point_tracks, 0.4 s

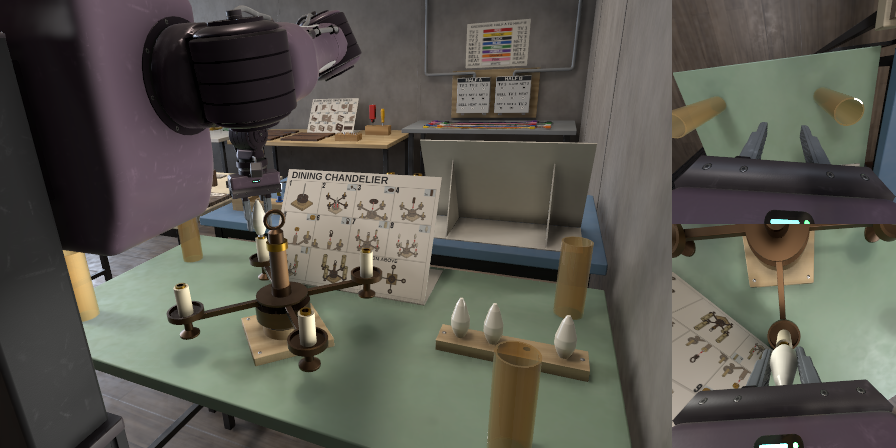R -178 0 1054, 6 95 32, -93 17 -32, 33. L -504 -79 1184, 5 94 33, 60 -29 74, 46. Base. Camera 1308, -5 -94 -33
0: (252.3, 172.4, 1.016)
1: (269.6, 220.9, 1.062)
2: (247.2, 224.8, 1.045)
10: (133.8, 147.0, 1.145)
11: (154.1, 189.7, 1.209)
12: (130.9, 195.8, 1.159)
base: (0.000, 0.000, 0.000)

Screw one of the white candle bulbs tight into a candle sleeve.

0: (252.3, 173.3, 1.015)
1: (266.9, 224.4, 1.044)
2: (250.6, 222.9, 1.063)
10: (133.8, 146.5, 1.144)
11: (154.1, 189.3, 1.209)
12: (130.8, 195.3, 1.159)
